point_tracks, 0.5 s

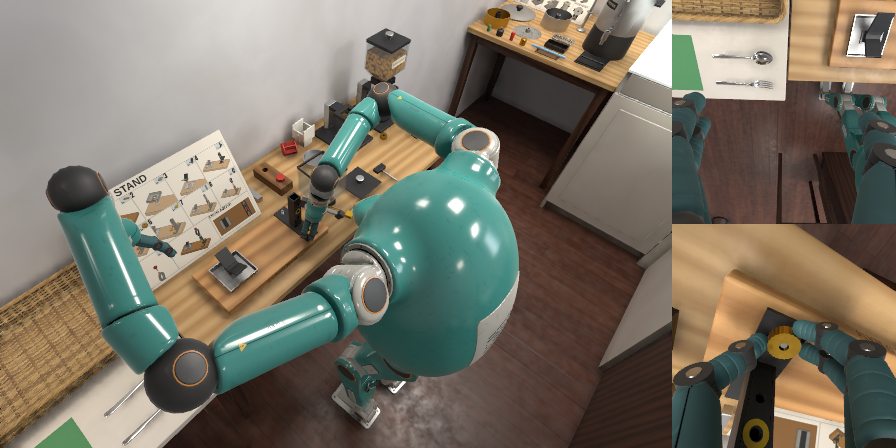R -80 17 1257, -21 58 79, -20 76 -62, 23, tips 0 -22 146, 12 16 147, -12 20 147. L -376 96 770, -4 61 79, 68 -57 47, 126, tips 0 75 145, 12 -74 147, -12 -74 147. Base. Camera 1059, 4 -62 -79
0: (315.7, 204.6, 1.163)
1: (310.4, 223.4, 1.270)
2: (307.0, 234.1, 1.244)
3: (0.000, -0.022, 0.146)
4: (0.012, 0.016, 0.147)
5: (-0.012, 0.020, 0.147)
10: (108.9, 236.8, 0.675)
11: (168.3, 250.9, 0.804)
12: (97.4, 299.7, 0.736)
13: (0.000, 0.075, 0.145)
14: (0.012, -0.074, 0.147)
15: (-0.012, -0.074, 0.147)
base: (0.000, 0.000, 0.000)

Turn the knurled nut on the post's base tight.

0: (309.1, 209.0, 1.152)
1: (312.1, 228.3, 1.259)
2: (304.2, 229.3, 1.255)
3: (0.000, 0.003, 0.134)
4: (0.012, -0.002, 0.139)
5: (-0.012, -0.002, 0.138)
10: (108.7, 236.9, 0.675)
11: (168.1, 251.0, 0.804)
12: (97.2, 299.8, 0.736)
